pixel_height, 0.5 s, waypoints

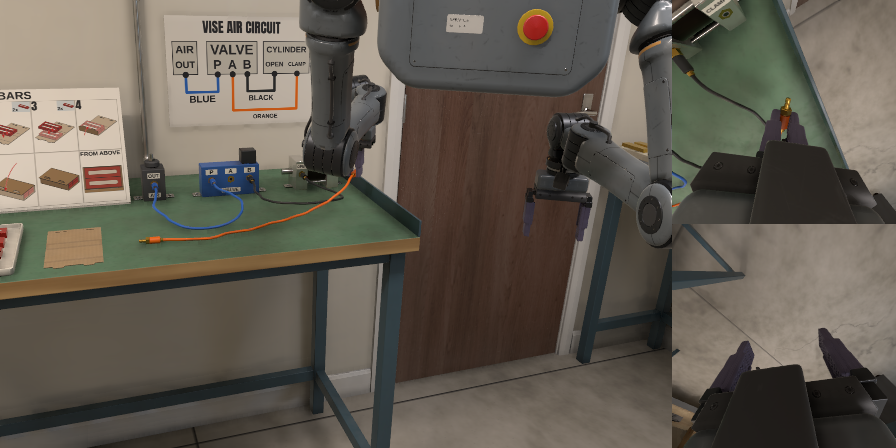R 462 466 1230, 0 100 0, 98 0 -17, 94. L 64 454 1585, 4 99 12, 95 0 -30, 13. Base. Camera 545, 1 35 93, 100 -4 0

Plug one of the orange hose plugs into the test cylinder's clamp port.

R551230079500500500500 L339168071495439501487 B500500500
